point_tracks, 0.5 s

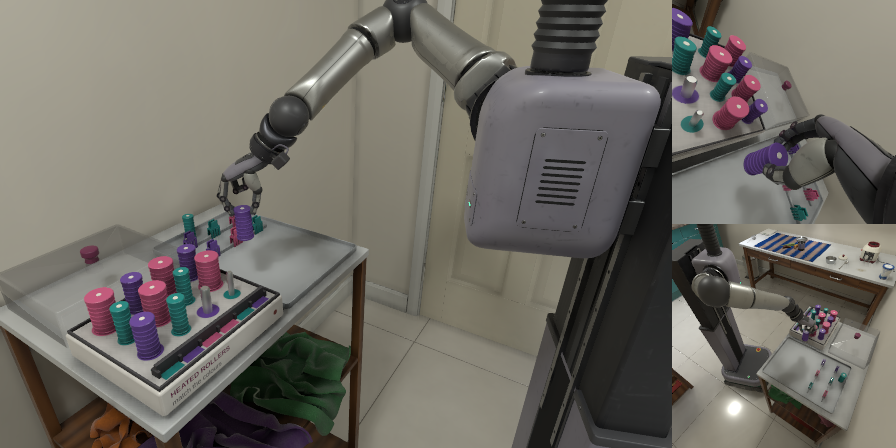R -180 -29 834, 0 89 45, -100 -3 6, 26, tips 13 20 104, 20 58 105, 5 59 105, -8 35 47. Base. Camera 521, 1 -89 -45
0: (234.9, 147.3, 0.780)
1: (253.3, 208.3, 0.833)
2: (229.5, 207.6, 0.836)
3: (0.013, 0.020, 0.104)
4: (0.020, 0.058, 0.105)
5: (0.005, 0.059, 0.105)
6: (-0.008, 0.035, 0.047)
base: (0.000, 0.000, 0.000)

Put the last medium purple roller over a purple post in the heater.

0: (192.1, 167.4, 0.652)
1: (212.5, 237.8, 0.705)
2: (193.4, 237.1, 0.707)
3: (0.014, 0.037, 0.100)
4: (0.019, 0.050, 0.103)
5: (0.004, 0.050, 0.102)
6: (-0.008, 0.036, 0.047)
